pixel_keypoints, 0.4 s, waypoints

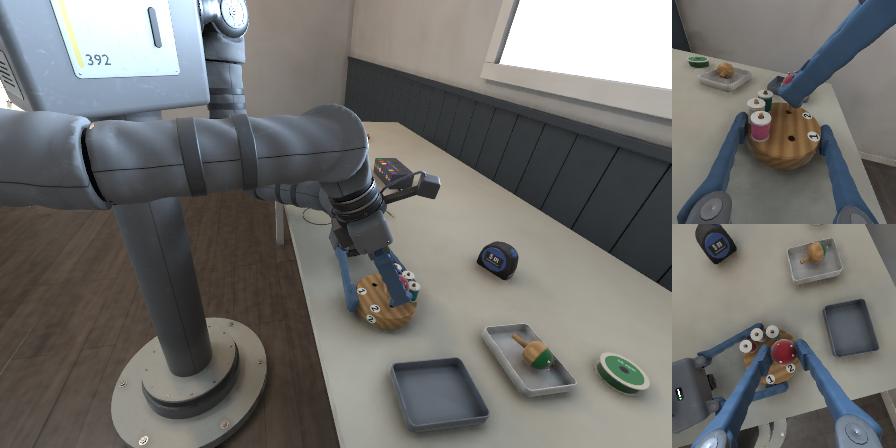R 94 96 487, 40 75 53, 12 53 -84, 37. L 85 127 549, 33 75 -57, -92 13 -36, 108. Camera 415, 8 -85 -53

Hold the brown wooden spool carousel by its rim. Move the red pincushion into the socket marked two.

R527516514553579502561609521 L521530507517618513572597505
